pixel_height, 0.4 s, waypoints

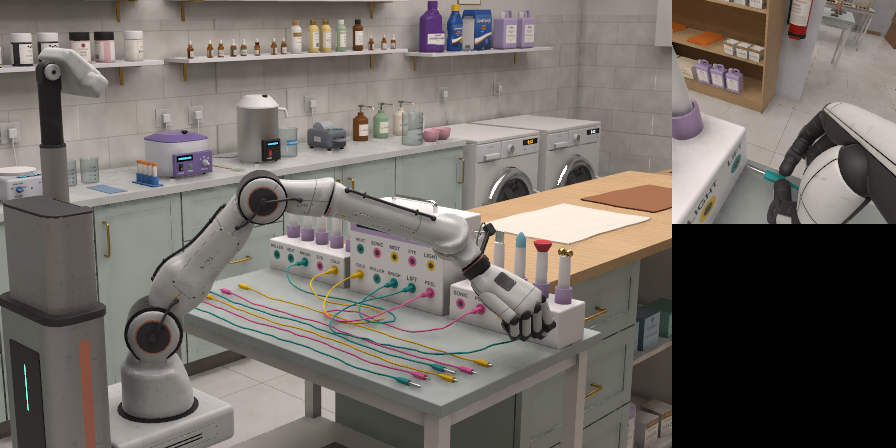R 424 704 1971, 28 91 31, 71 2 -70, 0, tips 24 51 155, 26 78 157, 9 64 89, -14 61 79, -31 59 72. Base. Camera 746, 0 22 98, 100 0 0

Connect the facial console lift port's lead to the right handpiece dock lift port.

R530334045501496499500t500506497i501494497m500499500r500500500l501500501 B500500500
